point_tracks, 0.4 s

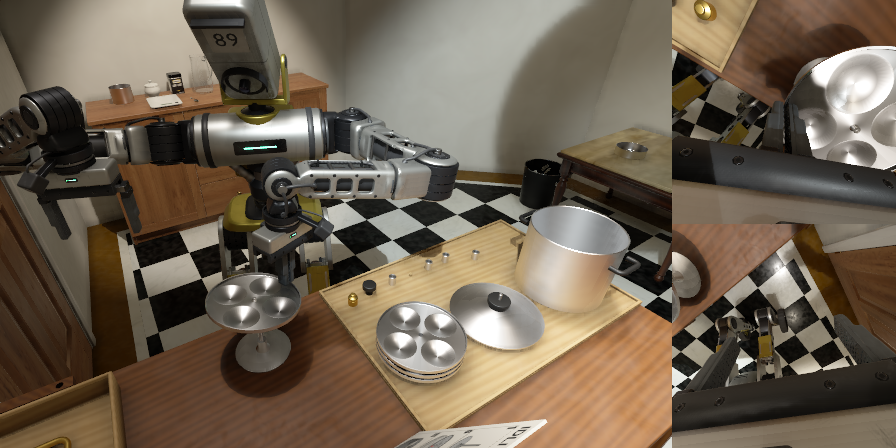R -417 7 693, 2 84 55, -99 9 -11, 110. L -98 103 765, -2 86 51, -61 40 -69, 4. Base. Camera 638, -2 -84 -55
0: (73.4, 165.0, 0.627)
1: (137.7, 223.8, 0.700)
2: (60.4, 230.5, 0.686)
10: (282.0, 223.2, 0.704)
11: (280.8, 278.8, 0.757)
12: (289.4, 272.8, 0.774)
base: (0.000, 0.000, 0.000)

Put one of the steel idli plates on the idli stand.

0: (73.4, 165.3, 0.627)
1: (137.7, 224.1, 0.700)
2: (60.3, 230.8, 0.686)
10: (285.2, 253.5, 0.741)
11: (284.9, 303.7, 0.796)
12: (291.6, 298.5, 0.810)
